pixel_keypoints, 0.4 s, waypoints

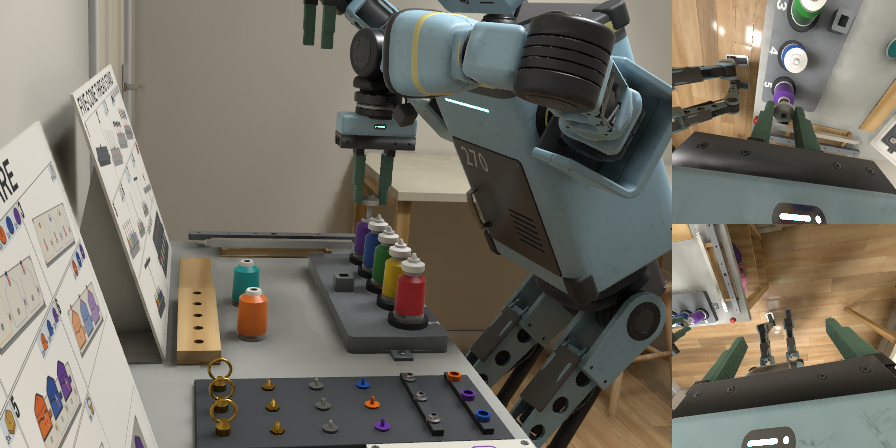R -33 -333 1455, -7 97 25, -30 -26 92, 110. L 52 -43 1197, -7 96 26, -98 -2 -20, 27. Base. Camera 383, 7 -97 -25

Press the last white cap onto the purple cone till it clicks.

R485132500 L539356504521474505543476503 B500500500
